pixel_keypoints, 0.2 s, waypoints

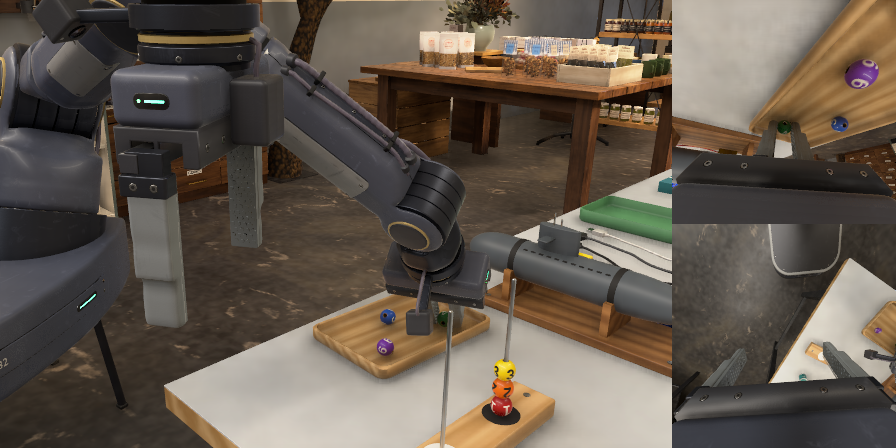R -77 23 407, 0 94 33, 23 -32 92, 110. L 135 112 815, 23 58 78, -92 -12 36, 19. Camera 396, 0 -94 -33

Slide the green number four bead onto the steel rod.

R362257501326622500412503500 L598542494594618493622625495
